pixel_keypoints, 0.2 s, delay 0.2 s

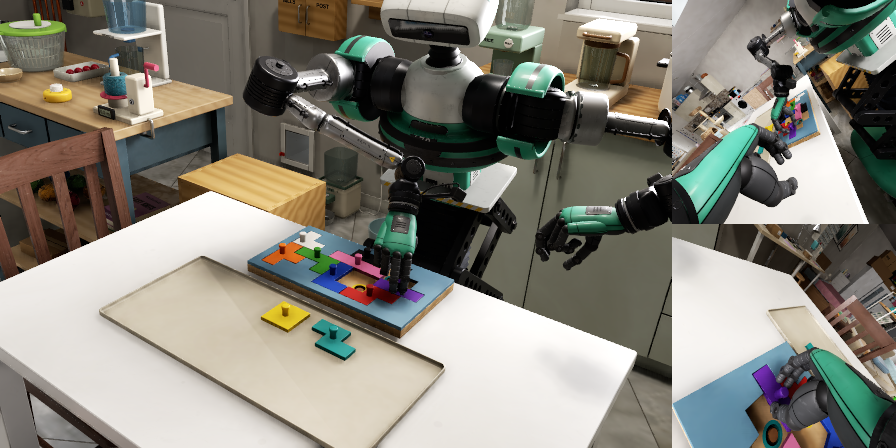R 126 116 1300, -7 90 43, -21 41 -89, 26, tips 15 26 125, 24 67 125, 6 67 126, -10 40 65, -21 39 59. L 394 59 1168, -29 79 54, 88 44 -18, 26, tips 15 -26 124, 24 -67 125, 6 -67 126, -9 -40 66, -21 -39 59. Base. Camera 737, 3 -89 -46

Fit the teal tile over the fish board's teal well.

R569493492563565494561584490t500500500i500500500m500500500r500500500l500500500 Lt500499500i500500500r500500500l500500500 B500500500
